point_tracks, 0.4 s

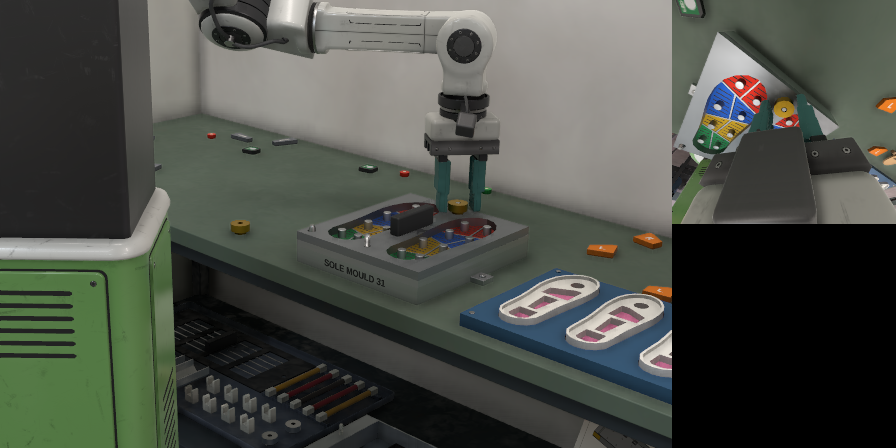R 171 -32 1521, -1 94 33, 99 -3 12, 36. Base. Camera 531, 1 -94 -33
0: (461.8, 116.4, 1.481)
1: (437.6, 200.6, 1.518)
2: (477.1, 199.5, 1.524)
base: (0.000, 0.000, 0.000)

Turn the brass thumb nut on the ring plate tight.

0: (461.9, 117.0, 1.481)
1: (452.4, 202.0, 1.515)
2: (462.1, 199.0, 1.528)
